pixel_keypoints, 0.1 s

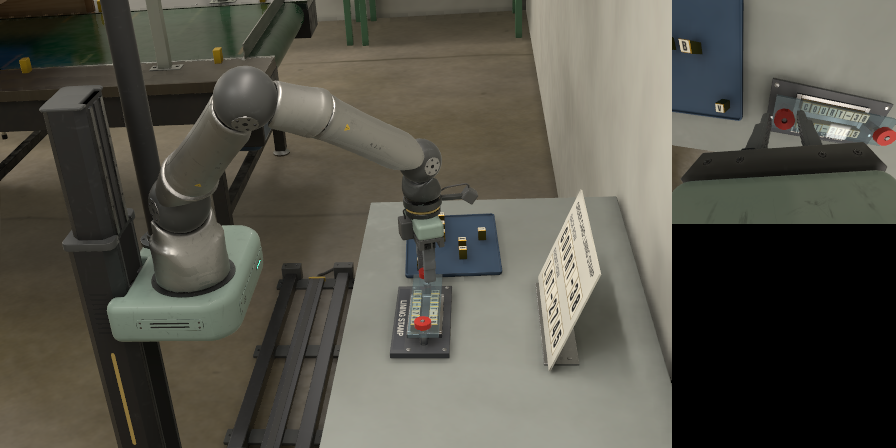R 169 85 1782, 10 88 46, 16 44 -88, 37. Base. Camera 977, -9 -88 -46

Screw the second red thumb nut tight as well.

R585482500579558498599575502 B500500500
